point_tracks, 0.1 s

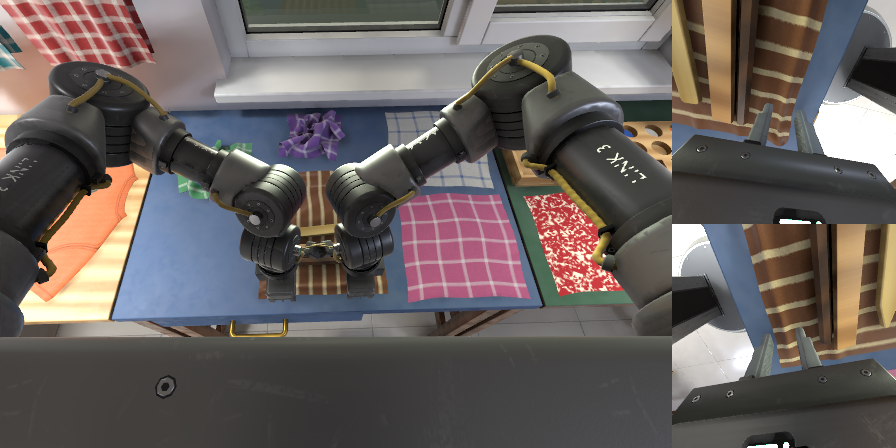R 41 120 688, -1 46 89, -5 -89 46, 32. L -98 126 686, 0 47 88, 5 88 -47, 32. Base. Head 0 62. Camera 1474, 0 -47 -88
0: (358.5, 259.7, 0.582)
1: (355.6, 292.9, 0.676)
2: (353.6, 268.8, 0.700)
10: (279.1, 262.8, 0.580)
11: (287.7, 295.9, 0.674)
12: (288.2, 271.7, 0.698)
base: (0.000, 0.000, 0.000)
head: (-0.001, 1.081)

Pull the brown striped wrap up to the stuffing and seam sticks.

0: (358.3, 259.6, 0.582)
1: (355.4, 292.2, 0.677)
2: (353.6, 269.5, 0.700)
10: (279.3, 262.5, 0.580)
11: (287.8, 295.0, 0.674)
12: (288.3, 272.2, 0.697)
head: (-0.004, 1.082)
